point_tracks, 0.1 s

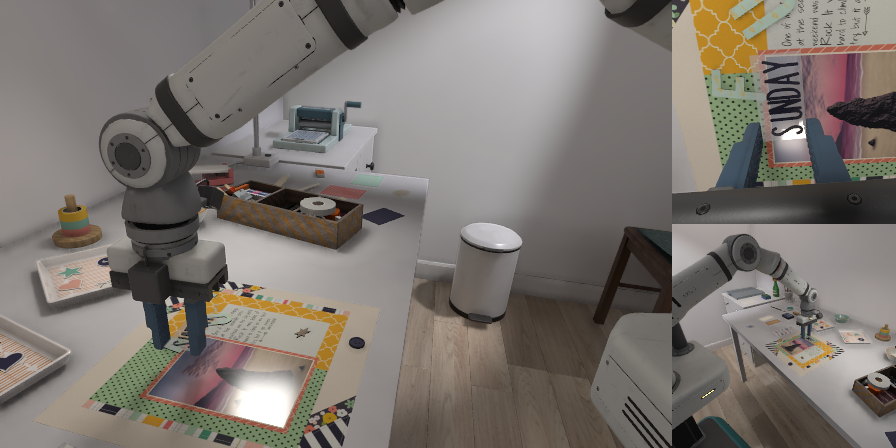R -179 132 500, -3 92 40, 98 11 -18, 35. Camera 1106, 4 -92 -39
0: (165.3, 243.9, 0.453)
1: (156.9, 334.5, 0.505)
2: (200.5, 341.8, 0.496)

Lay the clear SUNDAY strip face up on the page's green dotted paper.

0: (134.4, 261.7, 0.443)
1: (129.4, 351.3, 0.497)
2: (170.6, 360.5, 0.486)
